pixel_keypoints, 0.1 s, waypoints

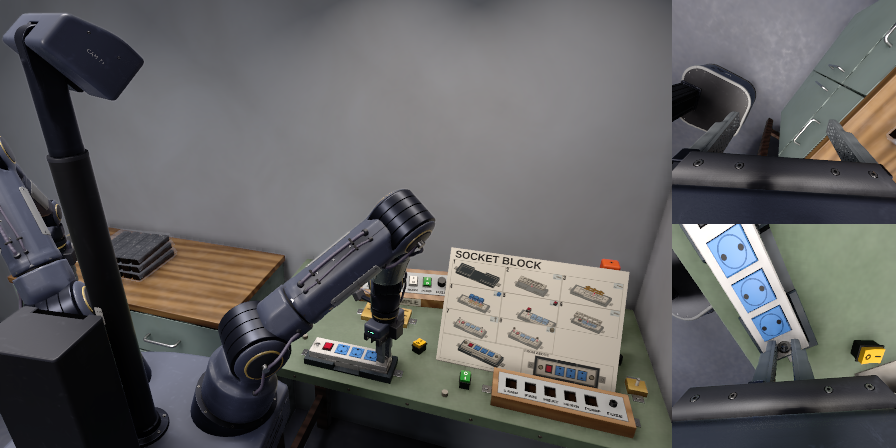R 122 334 1207, 3 90 43, 64 -34 69, 17. L -737 177 1292, 3 90 43, -18 -42 89, 110. Base. Camera 877, -3 -90 -43

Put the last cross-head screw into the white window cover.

R547635498542698499551687499 L218537499239577500224615500 B500500500
